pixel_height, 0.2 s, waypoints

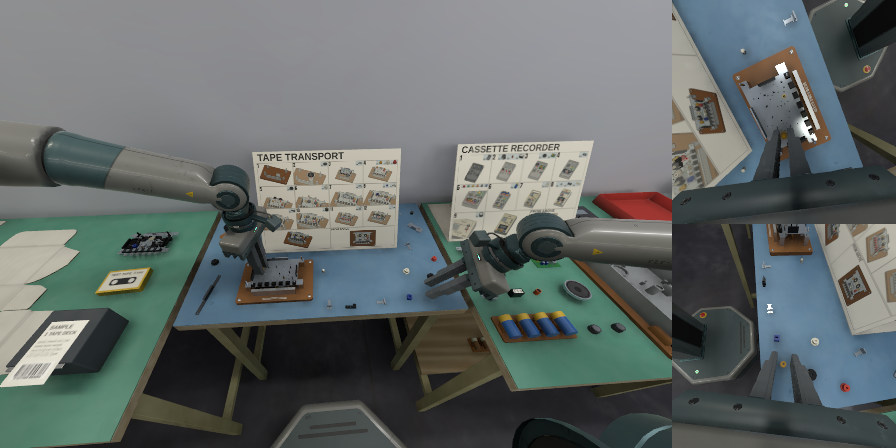R 246 523 297, -49 87 9, 19 0 98, 24. L -205 510 354, 0 100 0, -22 0 -98, 13. Base. Camera 559, 0 70 71, 100 0 0

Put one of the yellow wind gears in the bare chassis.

R429288029500501500494 L257261071500499500503 B500500500
